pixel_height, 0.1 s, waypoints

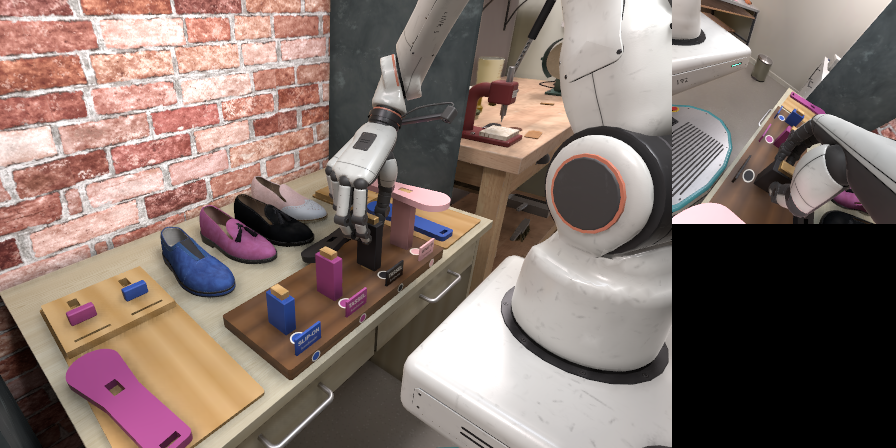R 65 378 679, 6 100 0, -67 4 -75, 32, tips 22 40 176, 34 93 178, 9 93 178, -14 57 94, -31 56 83. Base. Camera 495, 0 48 88, 100 0 0

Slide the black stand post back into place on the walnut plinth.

R370205164501501506501t500499500i499501500m500500500r500500499l501499502 B500500500
